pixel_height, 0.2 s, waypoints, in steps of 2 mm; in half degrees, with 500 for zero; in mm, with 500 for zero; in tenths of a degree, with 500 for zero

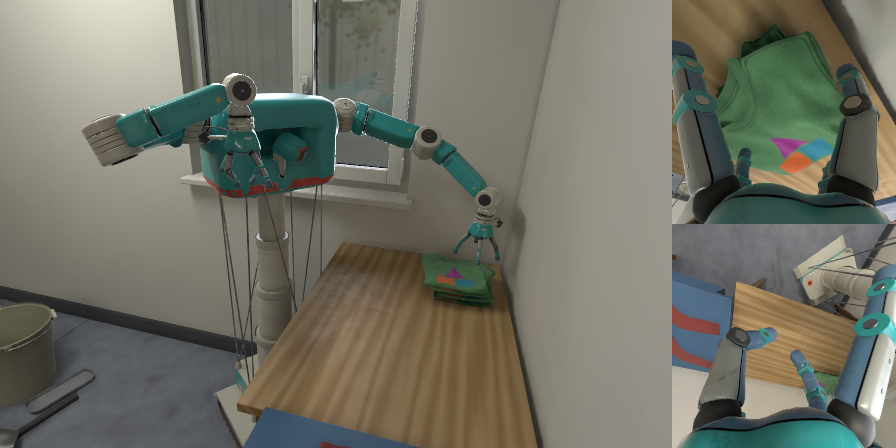R -216 277 938, 0 100 0, 68 0 74, 26, tips 0 -20 123, 96 0 108, 0 20 123, -96 0 108. L 524 628 1284, -3 100 -1, 96 3 -28, 126, tips 0 73 123, 96 0 109, 0 -73 123, -91 0 113. Base. Camera 1560, 1 38 93, 100 -3 0

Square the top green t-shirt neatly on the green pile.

R244181642500500500501t500499500i501500500m500500500r500500500 L477255463500500501500t500501500i499500501m500500500r496500496 B500500500
